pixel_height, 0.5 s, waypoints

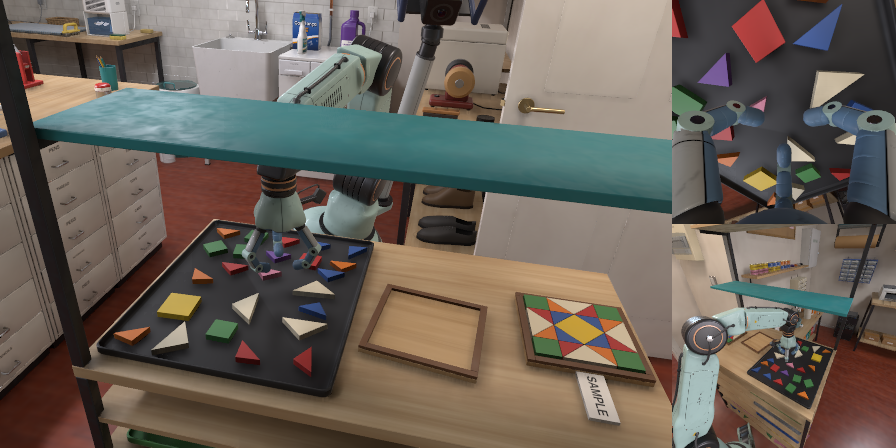R -81 497 774, 1 100 1, 20 1 -98, 48, tips 0 -32 133, 28 16 133, -28 16 133. Base. Camera 547, 2 47 88, 100 -4 0

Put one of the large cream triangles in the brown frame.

R219302037500581501500t500500500i500501500m500500500 B500500500
